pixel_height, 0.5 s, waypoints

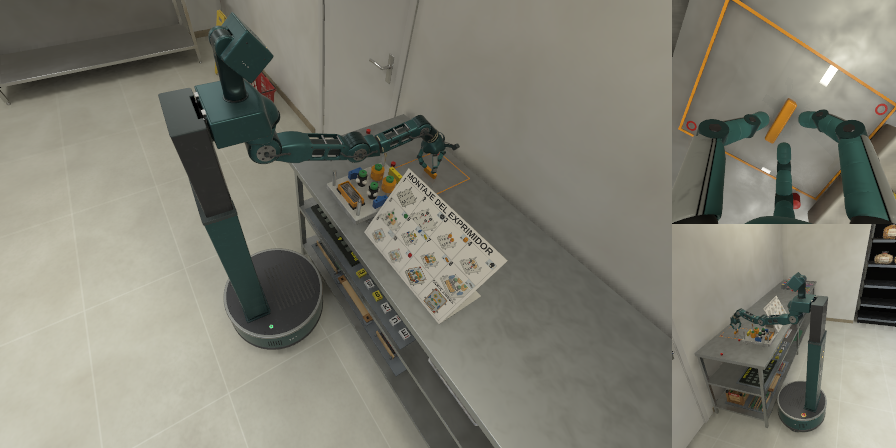R 448 947 1066, 20 98 -6, -85 14 -52, 41, tips 0 -29 152, 25 14 153, -25 15 152. Base. Camera 1005, 3 79 61, 100 -3 0

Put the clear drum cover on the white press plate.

R428170025500500500487t500506498i491495497m509495497 B500500500
